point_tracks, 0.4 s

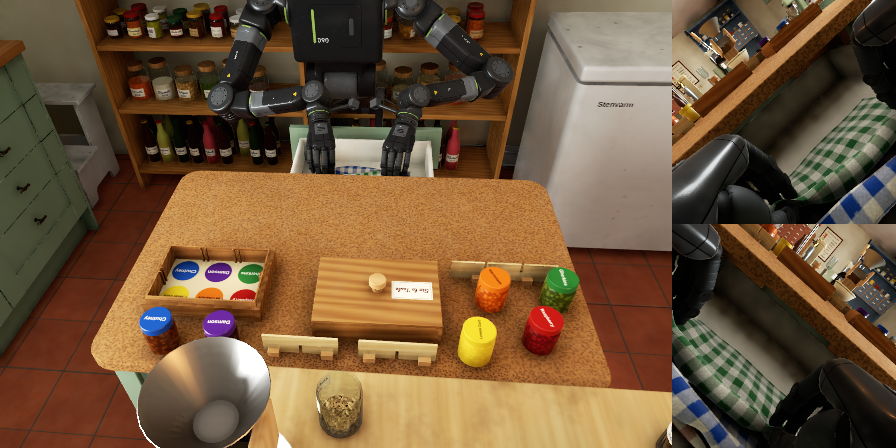R -19 -141 1414, 6 93 37, 7 37 -93, 0, tips 15 43 122, 21 56 126, 4 54 124, -13 53 121, -28 54 109. L 142 -133 1390, -9 92 38, 36 -32 88, 1, tips 16 -42 122, 21 -58 125, 4 -58 125, -12 -56 122, -28 -58 109. Base. Camera 1590, -3 -75 -66
0: (325.3, 128.4, 1.370)
1: (327.9, 170.7, 1.424)
2: (328.3, 172.7, 1.405)
3: (0.015, 0.043, 0.122)
4: (0.021, 0.056, 0.126)
5: (0.004, 0.054, 0.124)
6: (-0.013, 0.053, 0.121)
7: (-0.028, 0.054, 0.109)
10: (393.6, 130.0, 1.345)
11: (388.5, 172.9, 1.399)
12: (386.5, 174.7, 1.381)
13: (0.016, -0.042, 0.122)
14: (0.021, -0.058, 0.125)
15: (0.004, -0.058, 0.125)
16: (-0.012, -0.056, 0.122)
17: (-0.028, -0.058, 0.109)
base: (0.000, 0.000, 0.000)

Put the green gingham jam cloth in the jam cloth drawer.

0: (325.1, 126.7, 1.369)
1: (327.8, 168.1, 1.433)
2: (328.6, 172.1, 1.396)
3: (0.015, 0.030, 0.124)
4: (0.021, 0.064, 0.125)
5: (0.004, 0.063, 0.125)
6: (-0.013, 0.064, 0.122)
7: (-0.028, 0.065, 0.109)
10: (393.7, 127.7, 1.345)
11: (389.9, 169.7, 1.410)
12: (385.5, 173.5, 1.371)
13: (0.015, -0.028, 0.125)
14: (0.021, -0.065, 0.126)
15: (0.004, -0.064, 0.126)
16: (-0.012, -0.066, 0.121)
17: (-0.027, -0.067, 0.109)
